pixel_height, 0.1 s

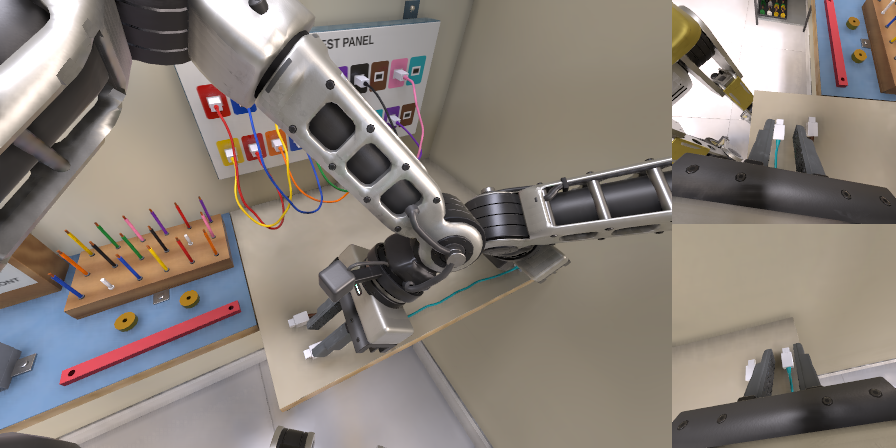R 331 350 274, 71 64 29, 38 -1 -92, 26. L -21 350 136, -59 79 -17, -27 0 96, 26. Base. Head 9 46. Camera 396, 0 71 70, 100 0 0

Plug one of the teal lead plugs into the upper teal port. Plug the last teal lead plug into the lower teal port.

R529253043499500501500 L320335044500500500500 B500500500 E499499
